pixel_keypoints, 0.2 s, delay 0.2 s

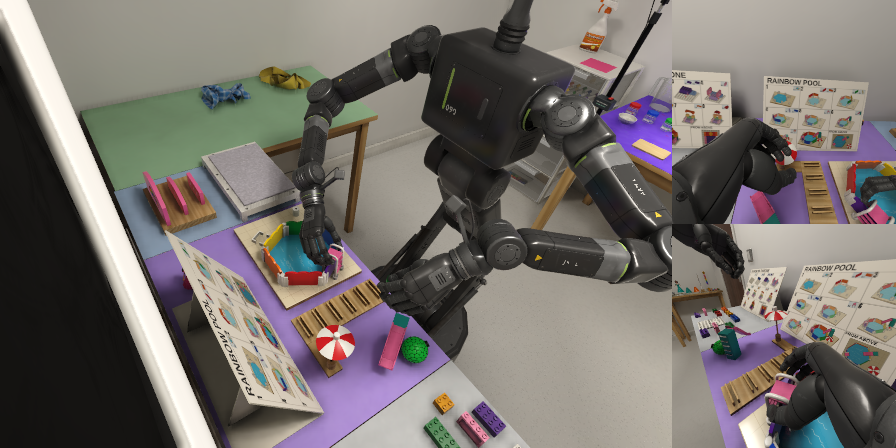R -5 77 1050, 50 82 29, -37 50 -78, 53, tips 15 12 124, 21 81 125, 5 79 125, -13 80 121, -27 79 109. L 105 118 782, -54 22 81, 65 -50 57, 18, tips 15 -30 125, 21 -63 125, 4 -63 126, -12 -63 122, -27 -65 109. Base. Camera 884, 8 -71 -70

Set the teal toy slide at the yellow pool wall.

R474481492502527490493547495t500500500i500501500m500501500r501501500l500504500 L596576500556579498547594502t500500500i500500500r500500500l500500500 B500500500
